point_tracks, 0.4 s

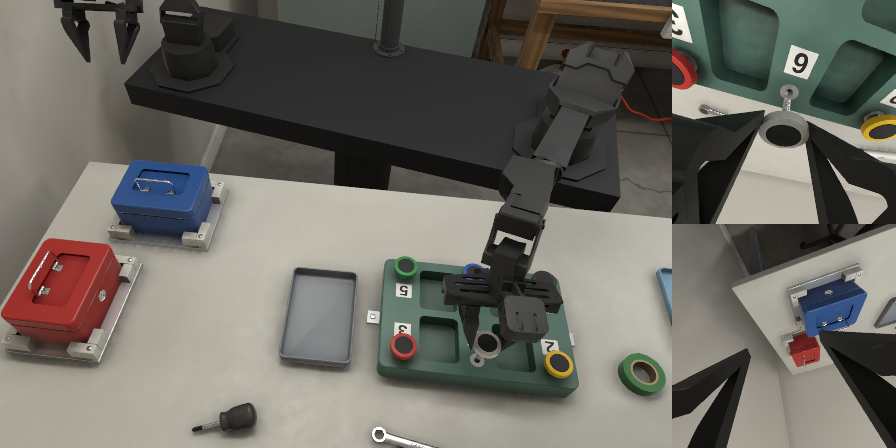R -424 -306 891, -5 95 31, 99 9 -12, 66. L 216 173 702, -5 87 48, 100 8 -3, 39. Camera 748, 2 -62 -78
0: (96.3, -17.0, 0.854)
1: (81.2, 54.3, 0.896)
2: (125.1, 56.7, 0.886)
10: (503.7, 274.7, 0.644)
11: (505.9, 345.0, 0.701)
12: (464.9, 341.5, 0.703)

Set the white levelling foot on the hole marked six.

0: (96.4, -17.0, 0.854)
1: (81.2, 54.3, 0.896)
2: (125.1, 56.7, 0.886)
10: (500.5, 281.7, 0.654)
11: (499.7, 348.8, 0.713)
12: (466.3, 346.1, 0.715)
